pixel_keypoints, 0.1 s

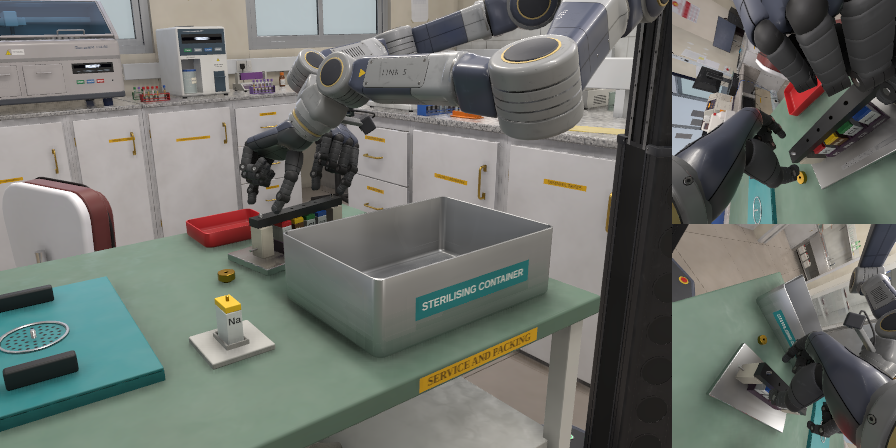R -12 -70 1034, -23 97 -3, 70 15 -70, 31, tips 15 15 124, 15 78 125, 6 44 74, -10 41 66, -21 39 60. L -116 -38 941, -30 95 3, 70 24 -67, 31, tips 15 -15 124, 15 -79 125, 6 -44 74, -10 -40 66, -22 -39 60. Base. Camera 347, -3 -95 -30

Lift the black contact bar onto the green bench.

R508346501484441499501445503t500503500i500497500m500500500r500500499l500500500 L450361500437470502420461499t500498500i500503500m500500499r500500500l500500500 B500500500
